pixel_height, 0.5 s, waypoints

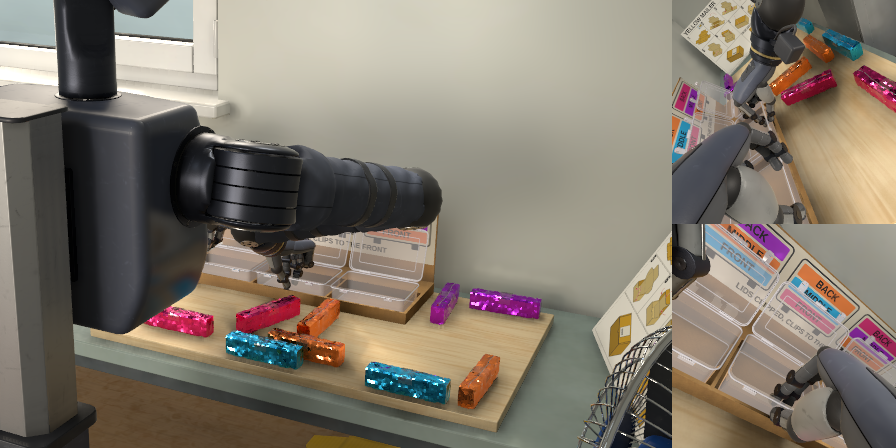R -66 643 1632, 12 95 27, 46 -30 84, 0, tips 15 39 125, 24 52 126, 6 54 125, -10 42 56, -22 42 51. L -246 585 1678, 0 100 0, -92 0 39, 45, tips 15 -17 125, 24 -77 126, 7 -76 126, -10 -40 66, -21 -39 60. Base. Camera 701, 1 31 95, 100 -4 0

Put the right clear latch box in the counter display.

R286264090499500501532t501480499i499524498m500518500r500497503l500499504 L195239116500500500499t500500500i500500500m500500500r500500499l500500500 B500500500
